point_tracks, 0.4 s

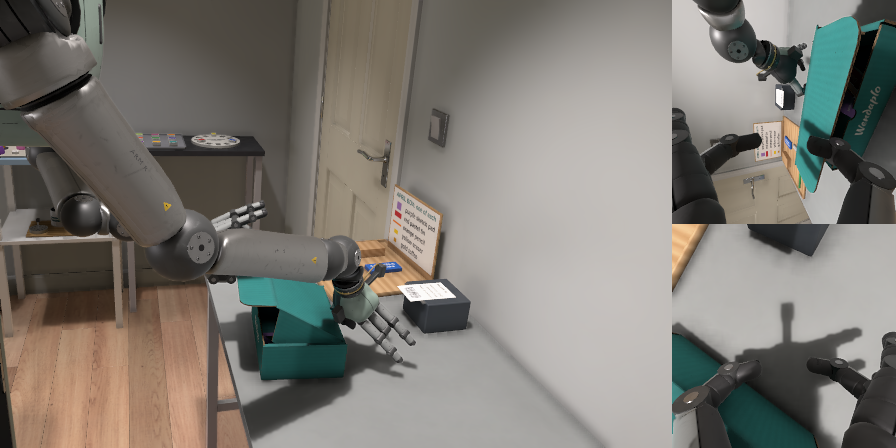R 60 227 1269, 23 72 66, 76 29 -58, 46, tips 0 -33 129, 23 102 129, 0 31 130, -23 102 129. L -174 65 1198, 89 30 33, -40 88 26, 46, tips 0 33 129, 23 -103 129, 0 -31 130, -23 -103 129. Base. Camera 695, 8 -93 -35
0: (351.8, 294.9, 1.191)
1: (351.4, 325.8, 1.289)
2: (376.4, 338.2, 1.250)
3: (0.000, -0.033, 0.129)
4: (0.023, 0.102, 0.129)
5: (0.000, 0.031, 0.130)
6: (-0.023, 0.102, 0.129)
10: (187.3, 237.8, 1.158)
11: (240.8, 270.3, 1.207)
12: (252.8, 241.1, 1.189)
13: (0.000, 0.033, 0.129)
14: (0.023, -0.103, 0.129)
15: (0.000, -0.031, 0.130)
16: (-0.023, -0.103, 0.129)
base: (0.000, 0.000, 0.000)

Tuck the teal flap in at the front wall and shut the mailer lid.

0: (351.3, 295.2, 1.191)
1: (350.7, 326.1, 1.289)
2: (376.0, 338.6, 1.251)
3: (0.000, -0.033, 0.130)
10: (197.1, 245.5, 1.168)
11: (249.4, 277.9, 1.216)
12: (261.7, 249.6, 1.199)
13: (0.000, 0.032, 0.129)
16: (-0.023, -0.102, 0.129)
